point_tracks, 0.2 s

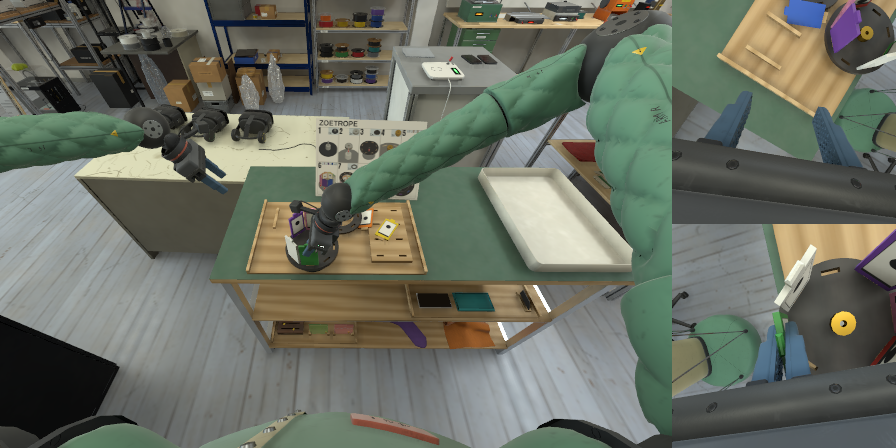R -80 74 734, -43 59 68, 2 -75 67, 5. L -327 -122 746, 47 45 76, 34 71 -62, 64. Base. Head 0 48. Camera 743, 0 -66 -75
0: (323.6, 224.3, 0.652)
1: (306.2, 253.2, 0.725)
2: (307.0, 245.9, 0.742)
10: (182.0, 153.0, 0.654)
11: (221.4, 189.6, 0.720)
12: (219.5, 171.9, 0.772)
base: (0.000, 0.000, 0.000)
head: (0.007, 0.837)

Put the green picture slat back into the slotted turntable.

0: (327.2, 222.3, 0.657)
1: (310.0, 252.6, 0.727)
2: (309.6, 246.8, 0.740)
10: (181.9, 153.0, 0.654)
11: (221.3, 189.6, 0.720)
12: (219.4, 171.8, 0.772)
head: (0.006, 0.835)
